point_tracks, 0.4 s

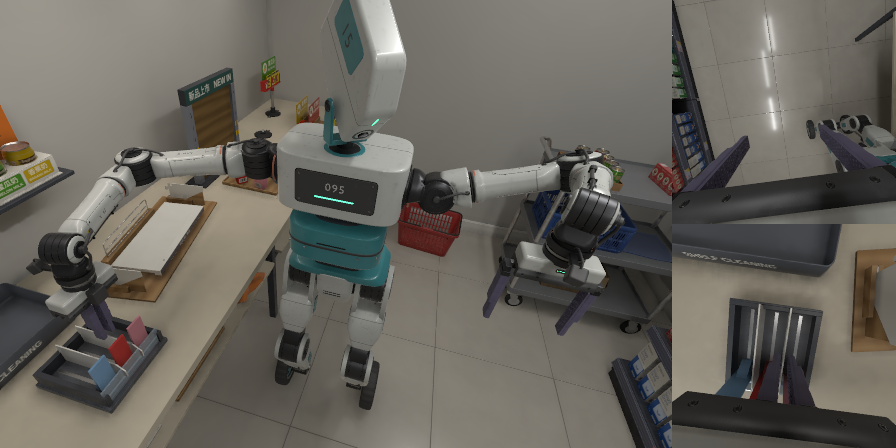R -555 255 851, -7 80 60, 27 -56 78, 13. L 371 186 701, -7 79 60, -97 -21 16, 128. Base. Camera 851, 7 -79 -60
0: (86.3, 295.4, 0.779)
1: (98.3, 334.8, 0.838)
2: (108.9, 323.9, 0.864)
10: (549.3, 274.2, 0.629)
11: (484.3, 308.1, 0.713)
12: (562.9, 326.6, 0.689)
base: (0.000, 0.000, 0.000)

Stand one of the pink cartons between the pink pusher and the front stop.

0: (89.2, 264.1, 0.776)
1: (97.6, 310.2, 0.825)
2: (114.9, 291.3, 0.872)
10: (549.4, 274.2, 0.629)
11: (484.3, 308.1, 0.713)
12: (562.9, 326.6, 0.689)
